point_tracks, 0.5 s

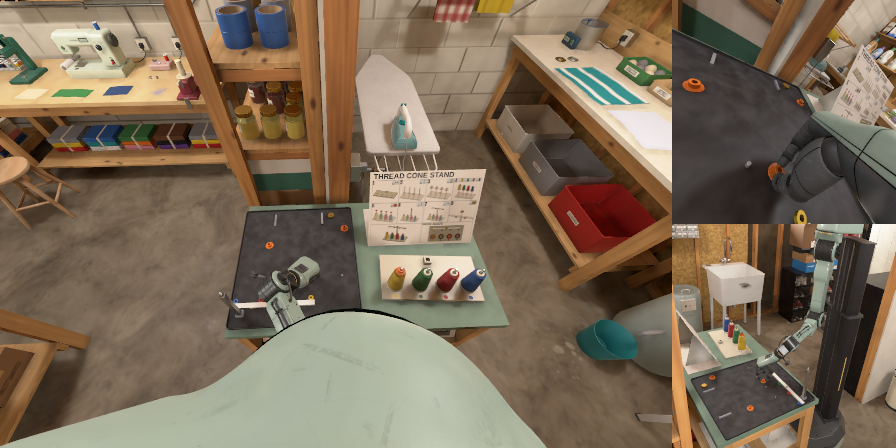R -114 203 967, 2 56 83, 54 -70 46, 2, tips 19 40 148, 21 70 150, 8 52 83, -14 49 74. Base. Head 12 54. Camera 1747, 0 -58 -81
0: (299.7, 264.5, 0.867)
1: (302.1, 280.8, 0.962)
2: (305.6, 276.1, 0.972)
3: (0.019, 0.040, 0.148)
4: (0.021, 0.070, 0.150)
5: (0.008, 0.052, 0.083)
6: (-0.014, 0.049, 0.074)
base: (0.000, 0.000, 0.000)
head: (0.201, 0.949)

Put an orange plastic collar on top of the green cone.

0: (312.1, 258.1, 0.827)
1: (313.5, 275.7, 0.922)
2: (316.8, 271.1, 0.931)
3: (0.021, 0.055, 0.144)
4: (0.023, 0.055, 0.145)
5: (0.008, 0.052, 0.077)
6: (-0.014, 0.050, 0.068)
